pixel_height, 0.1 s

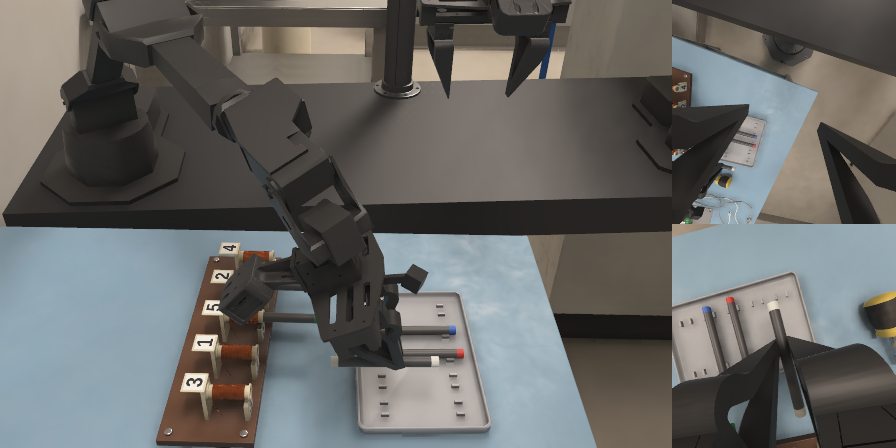R 51 466 433, 39 92 -7, -2 -7 -100, 9. L 158 316 692, -1 100 1, 100 1 6, 66. Camera 529, 0 59 81, 100 0 0

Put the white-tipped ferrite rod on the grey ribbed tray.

R413363049498498500497 L479086214
